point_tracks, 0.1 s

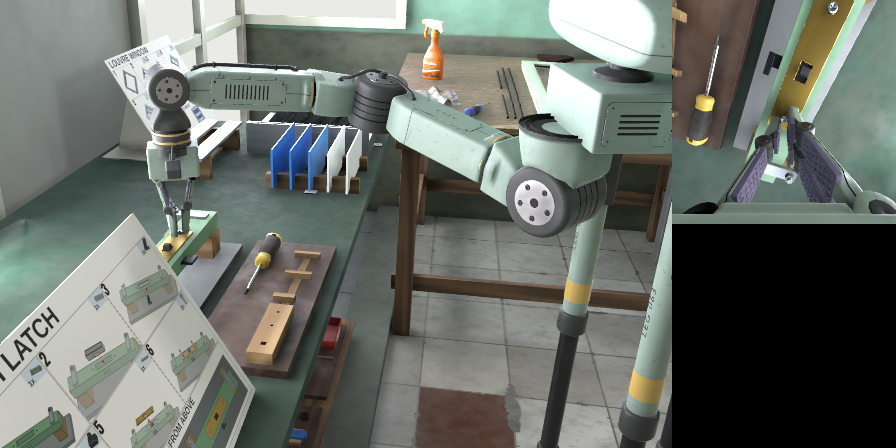R -278 -1 1242, -1 91 40, -98 8 -19, 7. Base. Camera 1419, 1 -91 -41
0: (172.6, 158.1, 1.194)
1: (186.3, 221.8, 1.245)
2: (170.5, 223.0, 1.240)
base: (0.000, 0.000, 0.000)

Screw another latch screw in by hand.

0: (174.5, 158.7, 1.194)
1: (185.2, 223.7, 1.240)
2: (175.0, 222.4, 1.245)
